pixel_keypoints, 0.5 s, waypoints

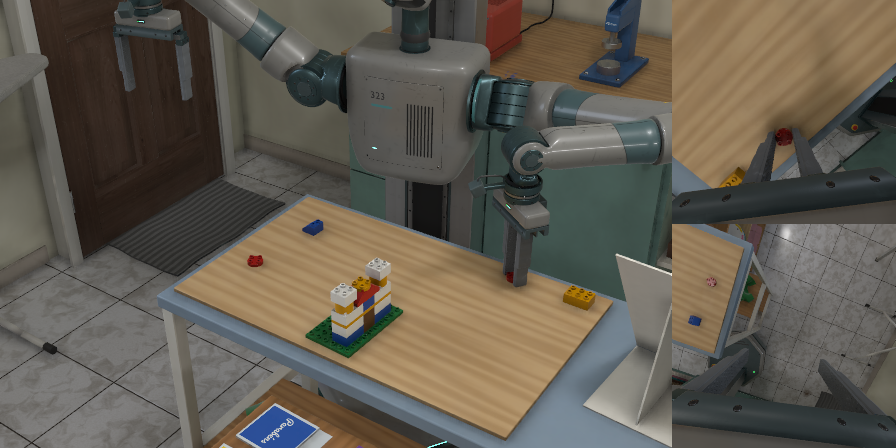R -369 -280 1909, 3 85 52, -91 -19 36, 128. L 336 93 1731, 3 85 52, -31 -49 82, 31. Base. Camera 1009, -3 -85 -52

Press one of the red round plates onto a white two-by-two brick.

R315214500353304500293290500 L679474492669548489680565494 B500500500
